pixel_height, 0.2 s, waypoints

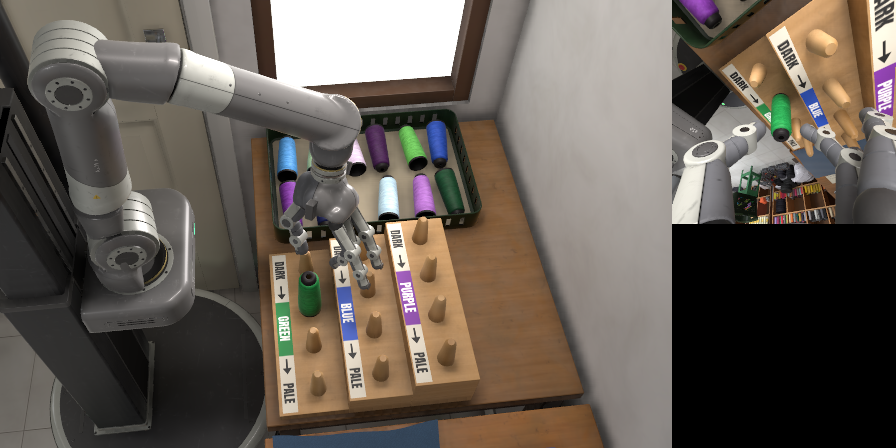R -22 1075 689, -9 96 -27, 90 -4 -44, 46, tips 0 -37 176, 30 104 172, 0 33 179, -30 104 172. Base. Camera 1243, 1 82 57, 100 -1 0

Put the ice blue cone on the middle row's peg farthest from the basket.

R334226176509490494519t500492500i500516489m500510500r500516489 B500500500
